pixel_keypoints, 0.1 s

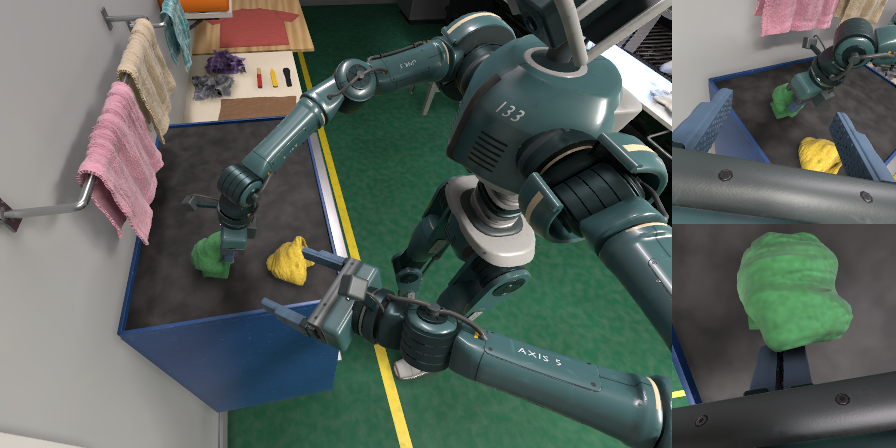R -236 67 748, -31 65 69, -18 -76 63, 3. L -65 82 502, -84 -24 49, 51 -67 54, 90. Base. Camera 1639, 4 -62 -79

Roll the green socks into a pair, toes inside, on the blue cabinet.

R401500497396554507395536509 L525625500 B500500500
